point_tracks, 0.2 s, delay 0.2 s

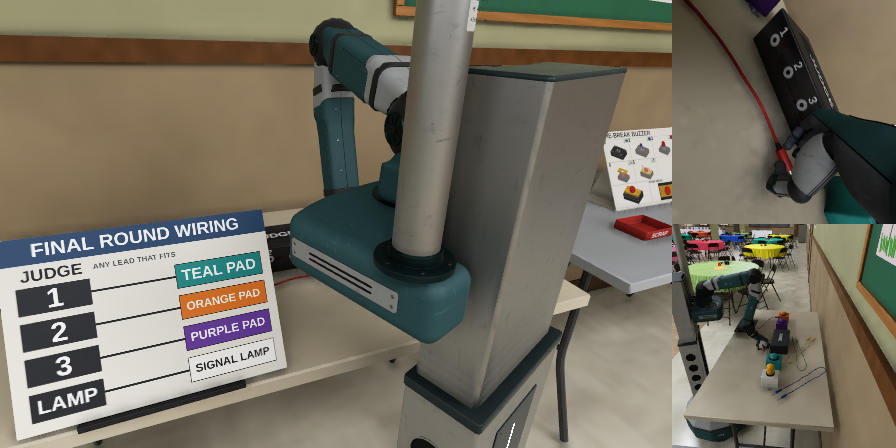R -37 132 1106, 16 81 57, -69 -32 65, 10, tips 17 29 106, 18 65 107, 6 43 74. Base. Camera 583, 4 -91 -41
0: (311.9, 237.4, 1.038)
1: (324.5, 276.4, 1.096)
2: (316.7, 271.7, 1.115)
3: (0.017, 0.029, 0.106)
4: (0.018, 0.065, 0.107)
5: (0.006, 0.043, 0.074)
base: (0.000, 0.000, 0.000)

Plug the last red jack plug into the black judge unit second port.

0: (312.0, 240.8, 1.039)
1: (324.5, 279.5, 1.097)
2: (316.7, 274.8, 1.117)
4: (0.017, 0.066, 0.107)
5: (0.007, 0.043, 0.074)
